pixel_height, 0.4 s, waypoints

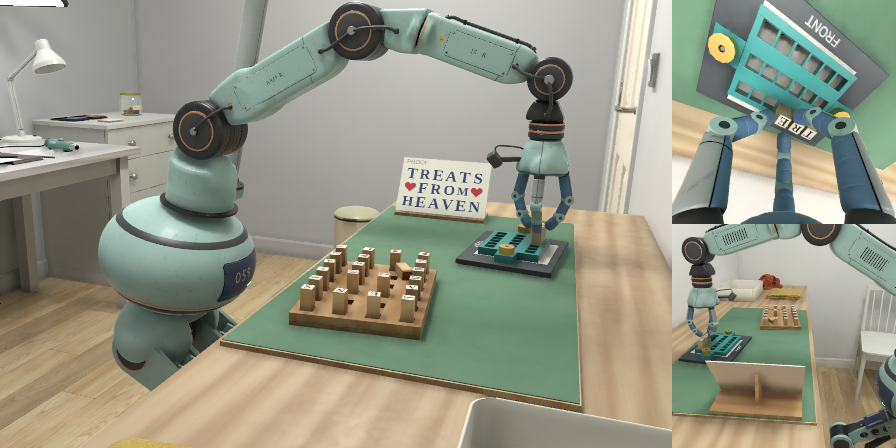R 370 271 1128, 2 100 1, 42 -2 91, 25, tips 0 -20 146, 18 10 147, -17 10 147. Base. Camera 345, 1 24 97, 100 -3 0

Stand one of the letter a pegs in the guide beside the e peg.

R534205108500509501499t500500500i500500500m500500500
